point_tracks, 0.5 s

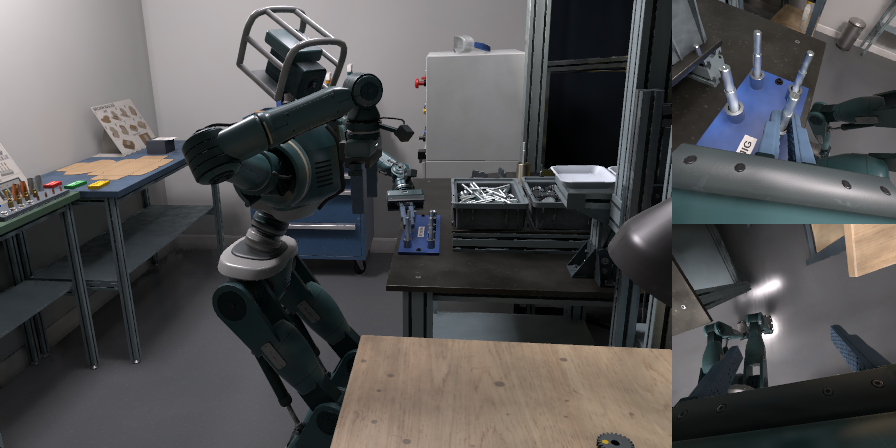R 57 -49 1175, 4 95 30, -27 30 -91, 110. L 217 -1 1801, 4 76 -65, -100 4 -1, 11. Base. Camera 1410, -4 -95 -30
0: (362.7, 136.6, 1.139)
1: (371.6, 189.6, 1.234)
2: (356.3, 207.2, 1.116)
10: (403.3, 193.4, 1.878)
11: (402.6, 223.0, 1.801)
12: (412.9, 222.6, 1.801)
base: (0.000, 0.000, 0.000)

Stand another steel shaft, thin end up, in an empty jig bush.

0: (362.8, 136.6, 1.139)
1: (371.6, 189.6, 1.235)
2: (356.3, 207.2, 1.116)
10: (403.3, 193.4, 1.878)
11: (399.1, 223.2, 1.800)
12: (416.4, 222.5, 1.801)
